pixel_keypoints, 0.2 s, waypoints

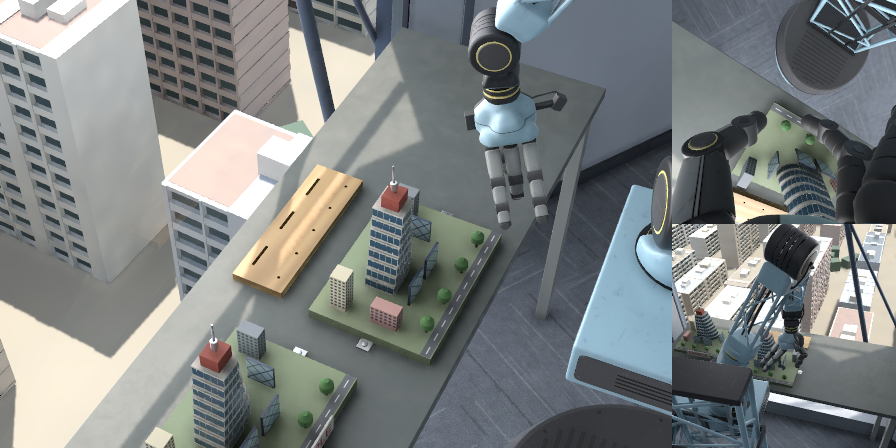R 304 -82 1868, 20 73 65, 3 66 -75, 43, tips 0 -34 176, 30 124 157, 0 32 179, -30 125 157. Base. Camera 1466, 0 -69 -72

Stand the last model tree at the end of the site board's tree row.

R670335495674399496680436494t500496500i500500500m500503500r500500500 B500500500
